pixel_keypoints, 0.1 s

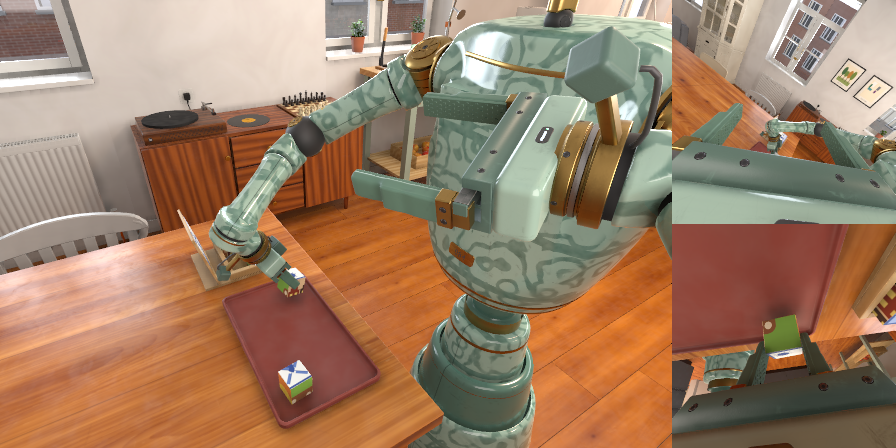R -112 123 902, 41 55 73, -62 -42 66, 44. L 60 -70 333, -79 -27 56, 57 -66 49, 110. Base. Camera 649, 0 -85 -53

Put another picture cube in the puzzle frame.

R414559499456593506444575498 L723415500603318500528445500 B500500500
